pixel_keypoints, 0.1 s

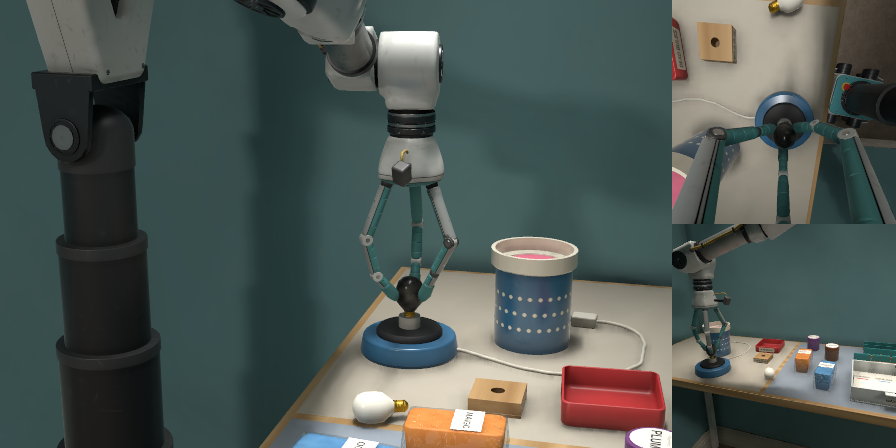R 96 85 1346, 1 97 25, -74 -16 65, 28, tips 0 -20 199, 19 10 199, -18 9 199. Base. Camera 505, -1 -97 -25

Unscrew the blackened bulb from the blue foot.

R572460501585595511559594491t500515495i481490494m523492492 B500500500
